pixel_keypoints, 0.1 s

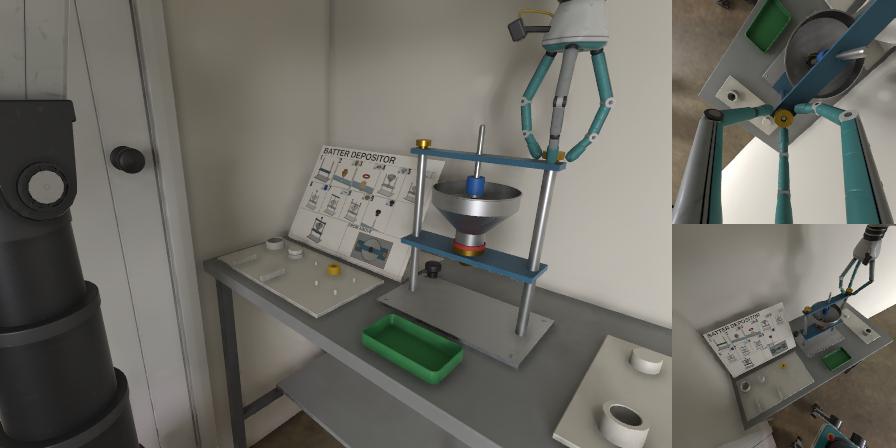R 331 -107 577, 0 95 33, 55 -27 79, 37, tips 0 -25 199, 22 12 199, -22 12 199. Base. Camera 402, 0 -95 -32

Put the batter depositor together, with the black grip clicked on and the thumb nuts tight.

R731267500726397495706390503t500500501i500500500m501499500 B500500500
